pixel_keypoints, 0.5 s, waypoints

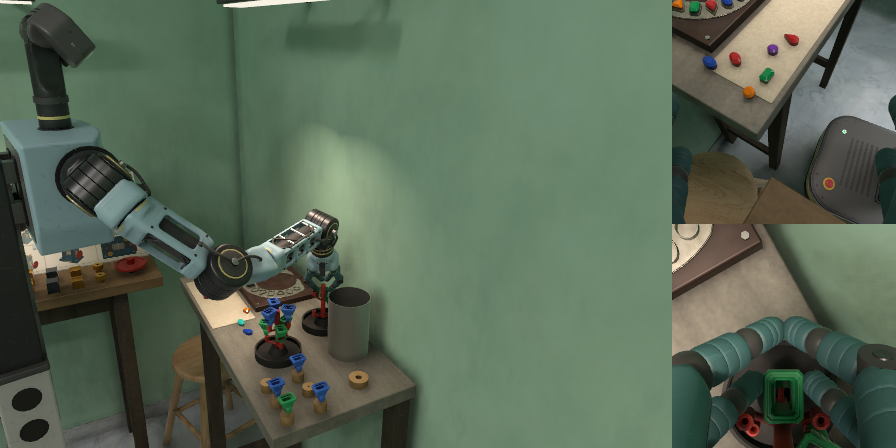R -33 160 1377, 2 71 71, 100 -1 -1, 0, tips 19 -6 131, 19 7 131, -19 18 131, -19 -19 131. L -560 22 1555, 66 72 -19, -51 25 -82, 112, tips 19 66 131, 19 -66 131, -19 -66 131, -19 66 131. Base. Camera 741, 2 -93 -36

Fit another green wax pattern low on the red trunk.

R486543501483587501492587501t500494501i500506500m500500499r500501499 L296468500301518500335501500 B499500500
